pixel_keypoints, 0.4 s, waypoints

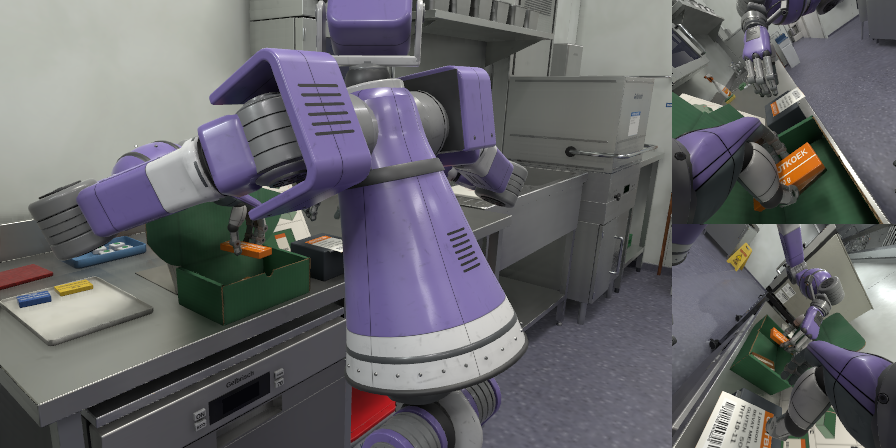R -24 -23 1224, -29 88 37, -78 1 -62, 58, tips 15 11 124, 21 83 125, 4 83 125, -13 84 122. L -186 46 1106, -1 97 25, -56 20 -80, 36, tips 15 -21 124, 22 -72 125, 4 -72 125, -13 -71 122. Base. Camera 1344, 1 -97 -26

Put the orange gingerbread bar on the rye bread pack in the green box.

R503413500503484502474484498t500500500i500500500m500500500r500500500 L420443529416527536430522522t499489498i500506499m499503499r500502500
